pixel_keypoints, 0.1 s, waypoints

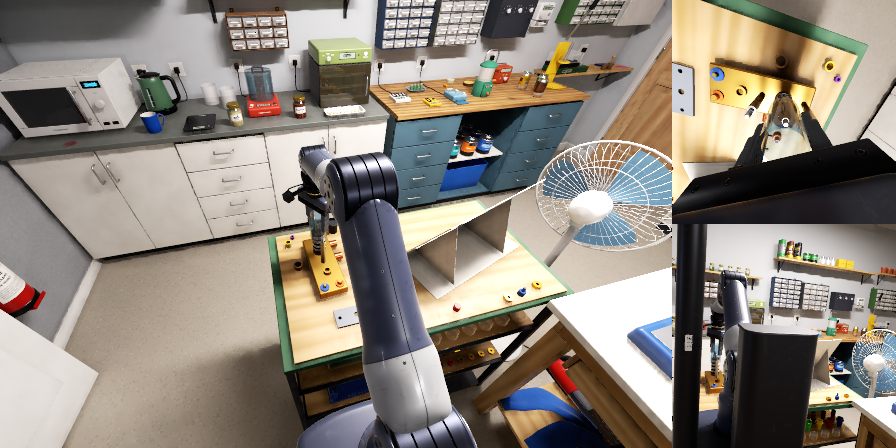R -57 -2 872, -1 73 68, -74 -46 49, 50. Base. Camera 760, 0 -73 -68

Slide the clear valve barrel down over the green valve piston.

R479455508488508510475495504 B501499500
